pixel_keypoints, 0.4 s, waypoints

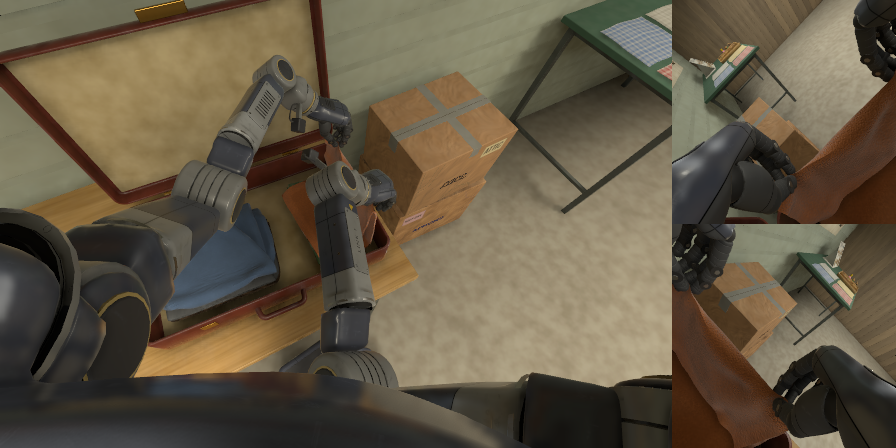R 77 -53 741, 4 43 90, 75 -61 26, 0, tips 17 45 122, 22 60 126, 4 59 125, -13 54 122, -27 56 109. L 2 -213 816, 6 44 89, -98 20 -3, 0, tips 17 -43 123, 21 -58 126, 4 -55 125, -13 -50 122, -27 -52 109. Base. Head 11 63. Camera 1622, 0 -45 -89

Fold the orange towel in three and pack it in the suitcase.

R532426509526472507532465508t502520490i498483494m501493497r500500500l500500500 L496328508495381507502379507t501477489i499517493m501507497r500500500l500500500 B500500500
